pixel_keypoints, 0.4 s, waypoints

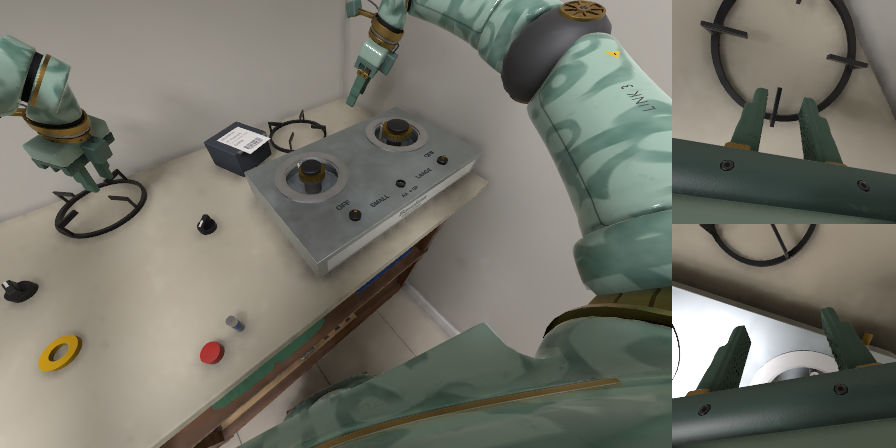R 52 -328 566, -35 45 82, 38 -73 56, 66. L -500 -93 470, -37 53 76, 9 -80 60, 30. Base. Camera 410, 0 -60 -80

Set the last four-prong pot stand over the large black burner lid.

R544226501 L254400601286448580271471585 B500500500
